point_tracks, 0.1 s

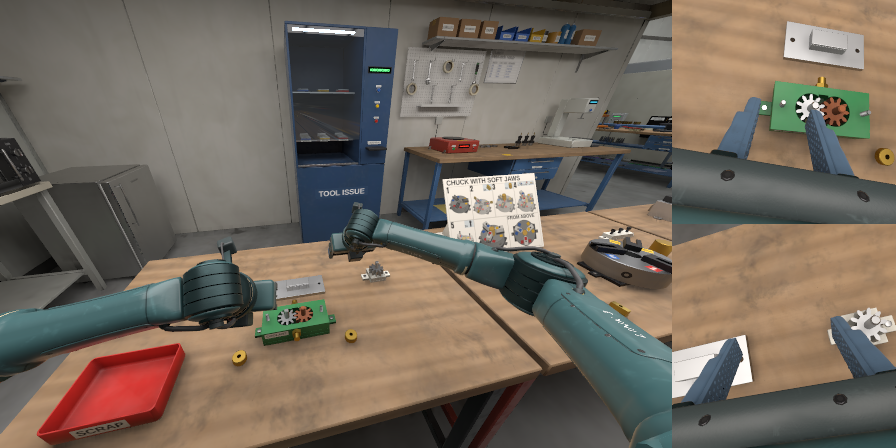R 32 85 665, -12 38 92, 98 -9 16, 86. L -167 162 467, -8 38 92, 99 -5 11, 44. Base. Camera 506, 0 -89 -46
0: (353.7, 239.0, 0.555)
1: (328.3, 253.7, 0.656)
2: (363.1, 249.8, 0.673)
10: (236.2, 295.8, 0.356)
11: (270.8, 299.2, 0.470)
12: (238.9, 301.9, 0.463)
base: (0.000, 0.000, 0.000)

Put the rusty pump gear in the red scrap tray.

0: (373.9, 233.6, 0.561)
1: (345.9, 248.9, 0.663)
2: (380.0, 245.4, 0.679)
10: (271.2, 288.3, 0.379)
11: (295.2, 293.1, 0.493)
12: (265.1, 296.2, 0.485)
